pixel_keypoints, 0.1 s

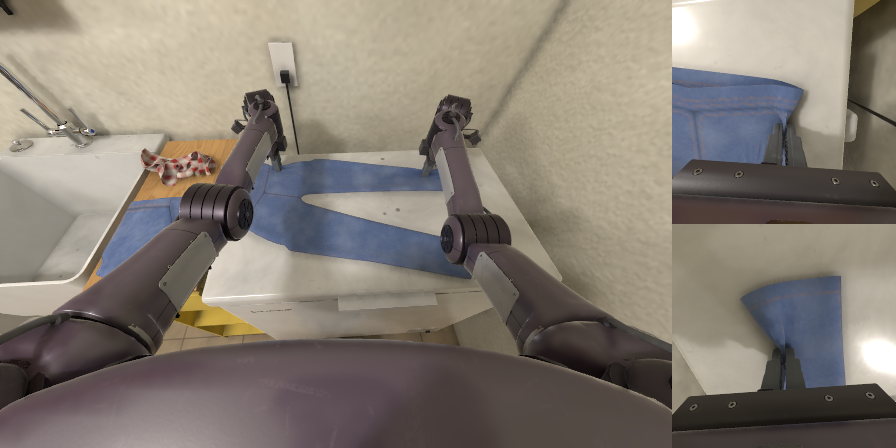R 297 -172 743, 0 55 84, -12 83 -54, 4. L -196 -195 758, 1 55 83, 13 -83 54, 4. Base. Head 0 56. Camera 1390, 0 -55 -83

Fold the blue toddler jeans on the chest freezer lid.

R605371470589414475590419483 L431363473440406476440412484 B500500500
